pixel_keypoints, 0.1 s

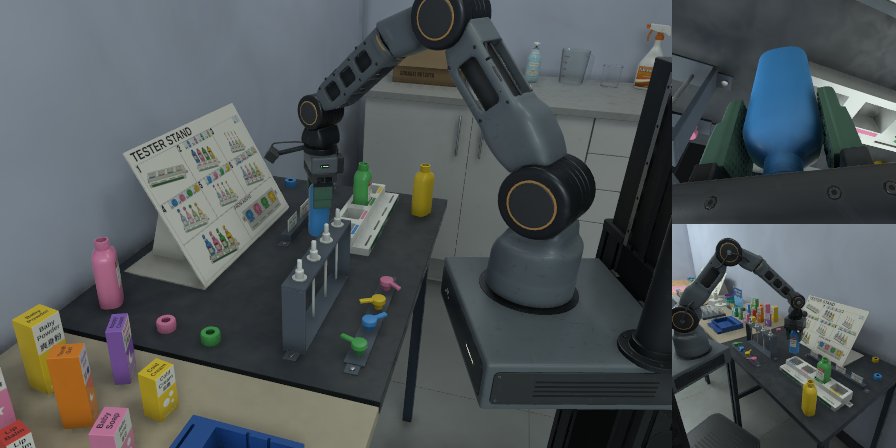R -36 -58 1204, -3 90 43, -22 -43 88, 49. Base. Camera 609, 2 -90 -44

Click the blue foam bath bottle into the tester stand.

R499370522496457524498440520
